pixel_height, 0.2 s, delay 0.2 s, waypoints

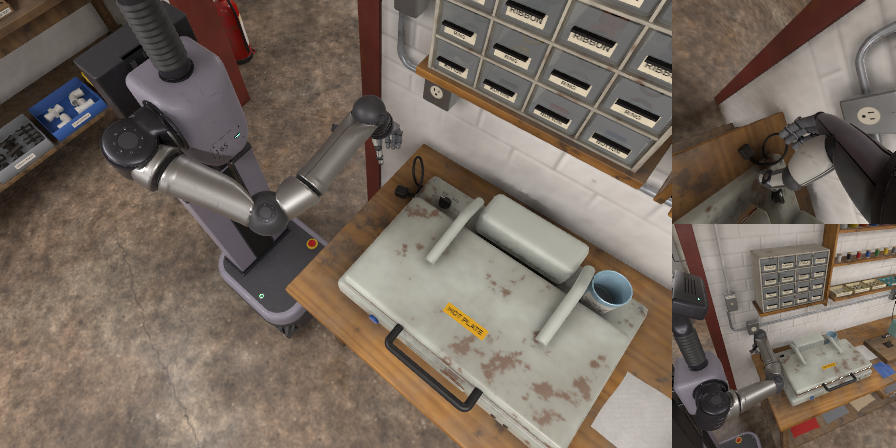R 45 849 640, 7 96 -28, 39 23 89, 51, tips 12 7 104, 17 71 105, 3 71 105, -10 72 102. Camera 1049, -8 88 46, 100 9 0

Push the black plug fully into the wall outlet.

R384150199501506500499t500500500i500500500m500500500r500500500
